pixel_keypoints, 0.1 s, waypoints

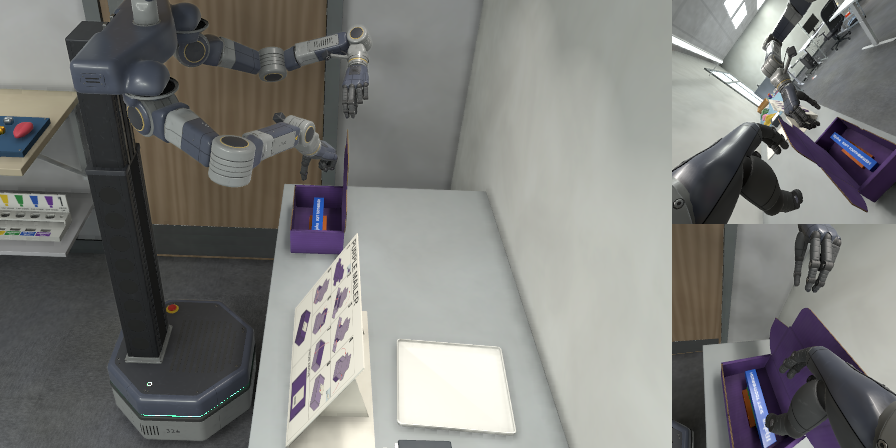R -62 -152 1822, -18 68 71, 71 -42 57, 61, tips 15 9 124, 24 85 126, 6 85 126, -10 40 66, -21 39 60. L 50 -338 1913, 7 96 28, 20 -29 93, 61, tips 15 -9 124, 24 -85 125, 7 -85 125, -10 -40 66, -22 -40 59. Base. Camera 2001, 4 -80 -60

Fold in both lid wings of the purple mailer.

R482377488467437486487414491t500500500i500500500m500500500r500500500l500500500 L510275506516334507509338502t500500500i500500500m500500500r500500500l500500500 B500501500
